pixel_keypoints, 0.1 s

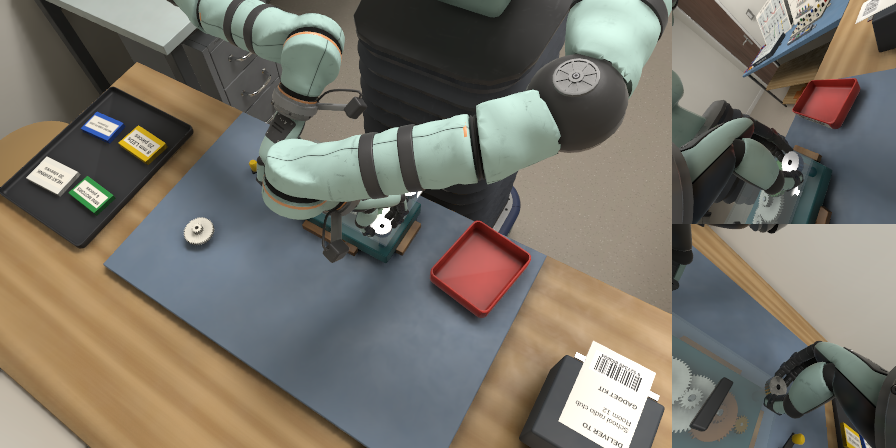R -74 -71 789, 10 49 86, -72 63 -28, 22, tips 13 21 104, 18 56 105, 3 54 105. L 66 1 731, 10 49 86, -87 46 -16, 22, tips 12 -21 104, 18 -56 106, 4 -55 105. Base. Camera 1558, -10 -49 -86

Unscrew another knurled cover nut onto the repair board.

R435353500454420500448440501t501512497i500491497m501496498 L543428500540510498550490501t502484496i499510497m500505499 B500500500
